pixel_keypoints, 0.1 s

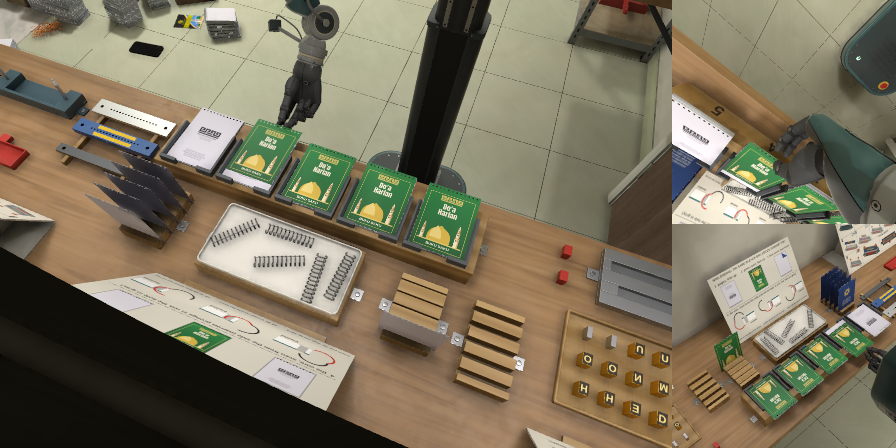R -119 -235 996, -38 87 -31, 3 35 94, 11, tips 15 34 124, 24 60 125, 6 60 126, -10 40 65, -22 40 58. Base. Camera 817, 1 -49 -87

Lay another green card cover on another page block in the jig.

R465270466444337488447347496t500499500i500499500r500500501l500499501 B500500500
